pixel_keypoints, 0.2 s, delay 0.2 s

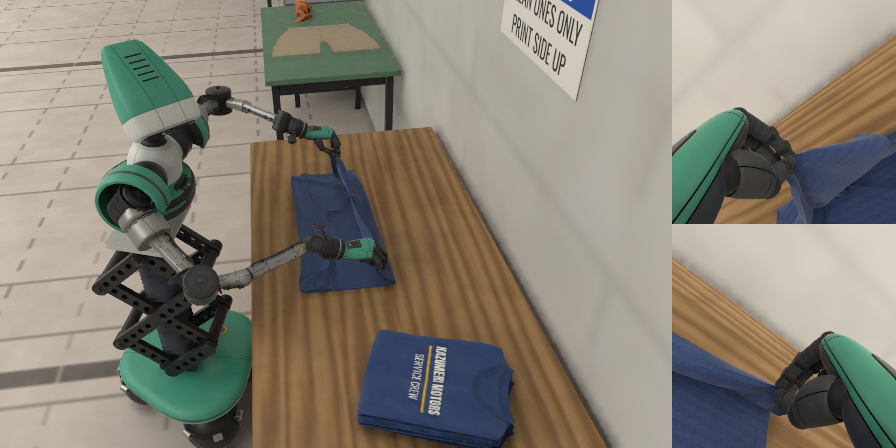R 125 119 1761, 53 63 56, 83 -50 -23, 0, tips 14 46 122, 16 59 126, 3 55 125, -13 50 122, -28 52 109. L -8 -245 2088, 41 70 58, -90 40 16, 0, tips 21 -53 120, 22 -61 127, 5 -46 121, -12 -49 122, -28 -51 109. Base. Camera 2019, -3 -80 -60

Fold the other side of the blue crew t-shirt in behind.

R514529505532567504537562504t505528485i504477490m501491496r500500500l500500500 L468377512480418512485414512t499479486i497526488m500502499l500500500 B500500500
